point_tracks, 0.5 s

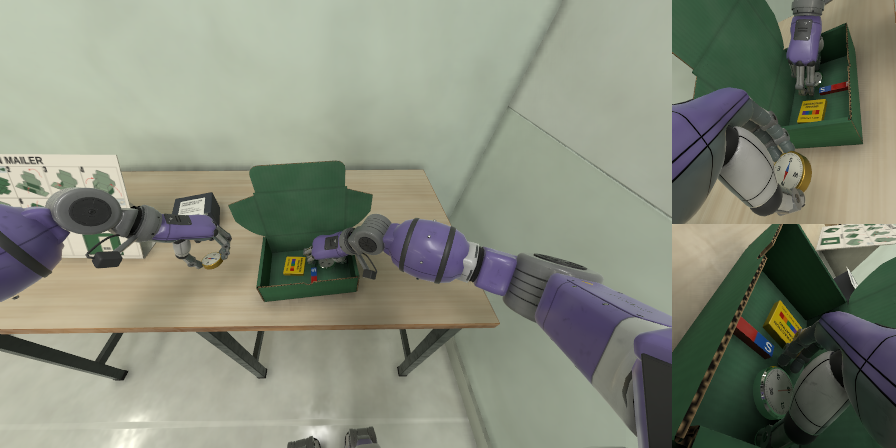R -28 105 659, -3 40 92, -100 -7 0, 69, tips 15 2 124, 24 86 126, 6 86 125, -10 40 65. L -280 76 509, 0 68 73, -80 44 -41, 36, tips 14 -17 124, 23 -68 125, 6 -68 126, -10 -43 55. Base. Camera 571, 0 -69 -73
0: (324.8, 246.6, 0.549)
1: (340.6, 259.9, 0.659)
2: (310.3, 257.7, 0.659)
3: (0.015, 0.002, 0.124)
4: (0.024, 0.086, 0.126)
5: (0.006, 0.086, 0.125)
6: (-0.010, 0.040, 0.065)
10: (186.2, 219.6, 0.421)
11: (198.8, 262.5, 0.497)
12: (224.2, 250.2, 0.520)
13: (0.014, -0.017, 0.124)
14: (0.023, -0.068, 0.125)
15: (0.006, -0.068, 0.126)
16: (-0.010, -0.043, 0.055)
base: (0.000, 0.000, 0.000)

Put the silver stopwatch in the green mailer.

0: (322.8, 240.1, 0.527)
1: (339.9, 254.7, 0.636)
2: (310.3, 253.1, 0.638)
3: (0.015, 0.007, 0.124)
6: (-0.010, 0.040, 0.066)
10: (186.3, 219.6, 0.421)
11: (202.4, 260.8, 0.501)
12: (221.0, 251.8, 0.518)
13: (0.016, -0.037, 0.121)
14: (0.022, -0.058, 0.122)
15: (0.006, -0.057, 0.122)
